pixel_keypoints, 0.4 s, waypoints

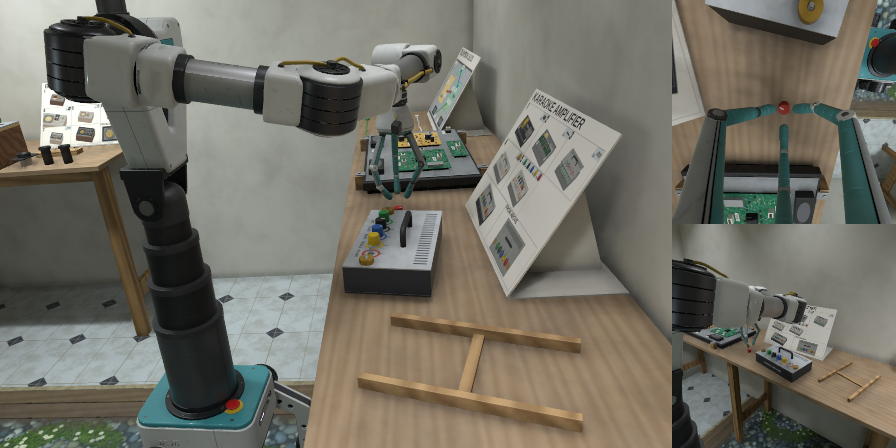R 144 -73 1222, 9 92 38, -84 -14 53, 30, tips 0 -22 199, 19 11 200, -18 11 199. Base. Camera 471, -9 -92 -38

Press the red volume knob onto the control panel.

R558385504569461507553458503t500500500i500500500m500500500 B500500500
